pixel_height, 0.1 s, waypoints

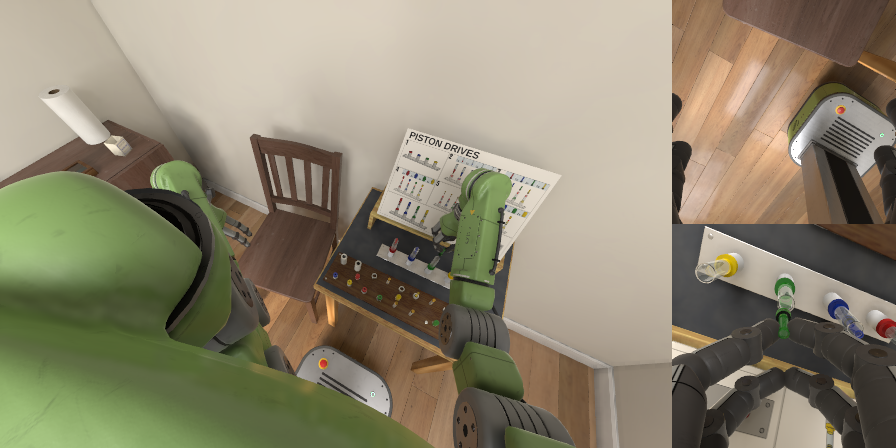R 330 661 362, 0 100 0, -100 0 9, 2, tips 18 -9 147, 18 9 147, -18 6 146, -18 -6 146. L -339 639 364, 0 100 0, 100 0 4, 126, tips 18 74 147, 18 -74 147, -18 -74 147, -18 74 147. Base. Camera 823, 0 84 55, 100 0 0

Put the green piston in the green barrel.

R442243159500500500498t500506498i500492497m500496498r500504498 L222238185500501501500 B499500500
